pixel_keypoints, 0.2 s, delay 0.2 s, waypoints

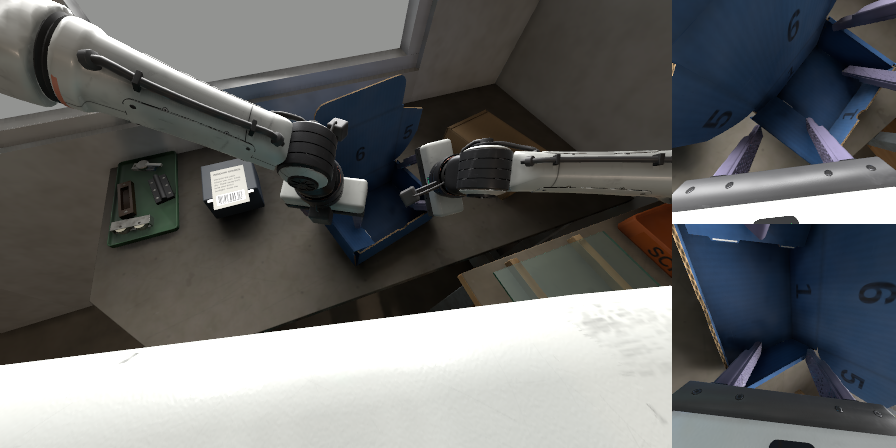R 170 -93 597, -12 -9 99, -24 -96 -11, 82. L 1 -11 534, 13 25 96, 98 14 -17, 81. Base. Head -7 59. Camera 1267, 0 -52 -85

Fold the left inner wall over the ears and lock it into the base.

R593440526574478515565421528 L515476495512512523479469467 B500500500
